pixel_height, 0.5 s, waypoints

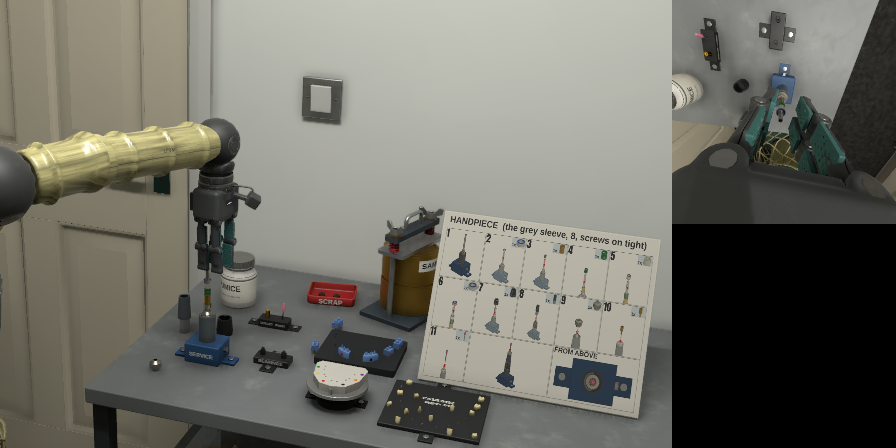R -194 680 1667, 0 100 0, -42 0 -91, 27. Base. Camera 896, 2 34 94, 100 -5 0

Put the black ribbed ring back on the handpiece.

R219240226500475500516 B500500500
